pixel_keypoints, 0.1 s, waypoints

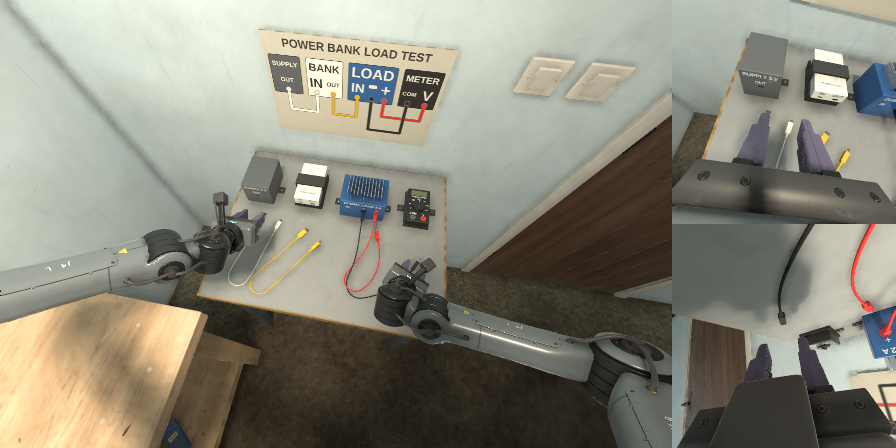R 209 124 770, 44 -21 87, -80 -53 28, 36. L -220 -19 757, 14 -36 92, 98 17 -9, 36. Base. Head 0 62. Camera 809, 0 -47 -88

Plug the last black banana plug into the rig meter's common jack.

R566595500586578499568560500 L395514499 B500500500 E498500
